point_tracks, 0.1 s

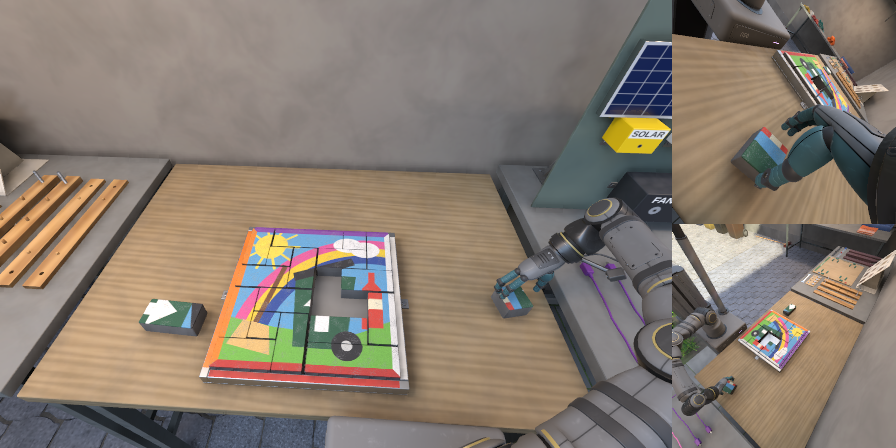R 398 144 706, 0 70 72, -99 12 -11, 70, tips 13 -2 104, 18 81 106, 3 81 105. Base. Camera 669, 0 -70 -71
0: (544.4, 254.8, 0.620)
1: (537.9, 286.8, 0.711)
2: (499.6, 292.6, 0.700)
3: (0.013, -0.002, 0.104)
4: (0.018, 0.081, 0.106)
5: (0.003, 0.081, 0.105)
base: (0.000, 0.000, 0.000)

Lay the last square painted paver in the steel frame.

0: (540.1, 258.5, 0.631)
1: (534.5, 290.1, 0.721)
2: (496.5, 295.5, 0.711)
